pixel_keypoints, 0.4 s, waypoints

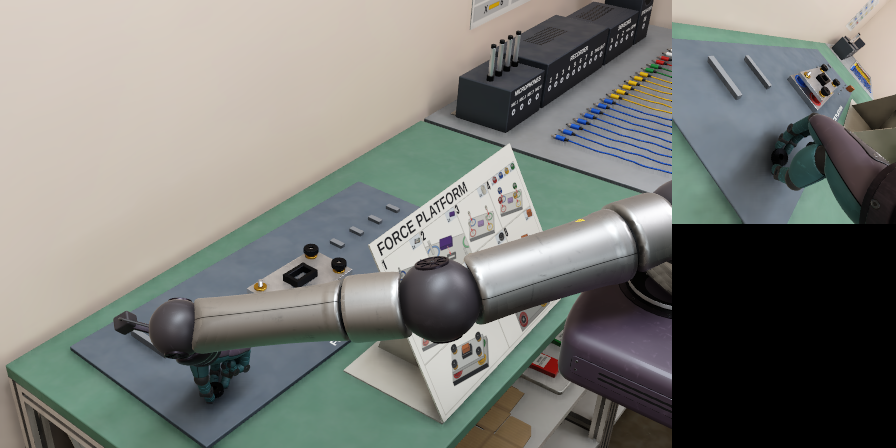R -188 252 1339, -1 85 53, 32 -50 80, 21, tips 14 27 124, 24 62 126, 6 63 125, -10 40 62, -21 39 56. Base. Camera 951, 1 -85 -53

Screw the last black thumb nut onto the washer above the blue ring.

R372609480374712484379695476t502510498i499493498m500496499r500500497l500500497 B500500500
